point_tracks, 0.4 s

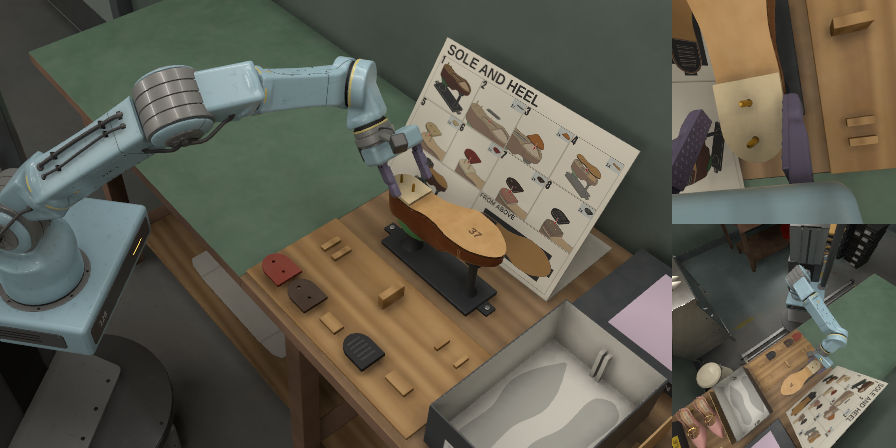R 105 -61 1332, 40 89 22, -77 46 -44, 62. Base. Camera 1073, 0 -68 -73
0: (368.7, 123.3, 1.306)
1: (413.3, 177.2, 1.350)
2: (378.2, 197.9, 1.314)
base: (0.000, 0.000, 0.000)

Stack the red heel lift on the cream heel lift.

0: (346.9, 113.8, 1.272)
1: (392.7, 169.7, 1.316)
2: (357.5, 190.0, 1.281)
